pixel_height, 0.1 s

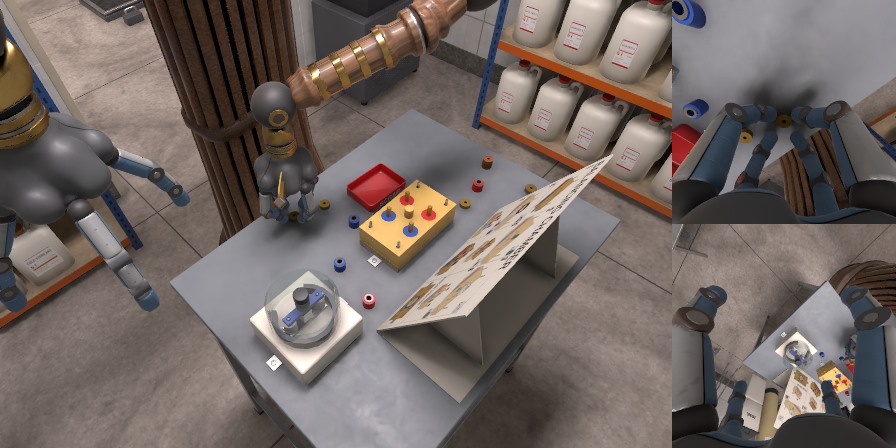R -310 444 340, 0 100 0, 72 0 69, 195, tips 0 -110 179, 109 0 179, 0 109 179, -109 0 179. L -134 779 678, 0 100 0, -71 0 -71, 36, tips 0 28 178, 28 0 179, 0 -27 179, -27 0 179. Base. Camera 816, -4 78 63, 100 5 0

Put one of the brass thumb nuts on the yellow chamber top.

R102243372t500500500i500500500m500500500 L293212024500500500501t500500500i500500500m500500500r500500500 B500500500
